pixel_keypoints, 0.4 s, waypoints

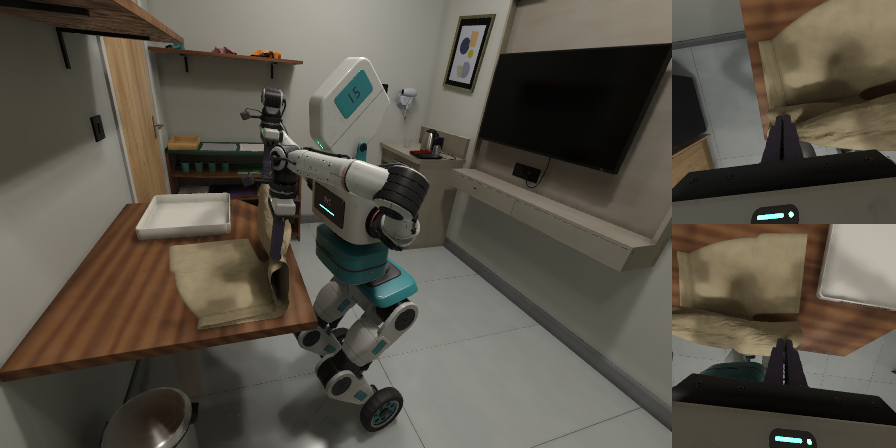R -251 -175 1110, -17 91 39, -30 -42 86, 4. L -163 79 832, -18 91 38, -31 -42 85, 2. Base. Camera 611, 7 -90 -42

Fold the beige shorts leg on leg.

R438374513436425517435423508 L450478515444537510445540519 B520500507
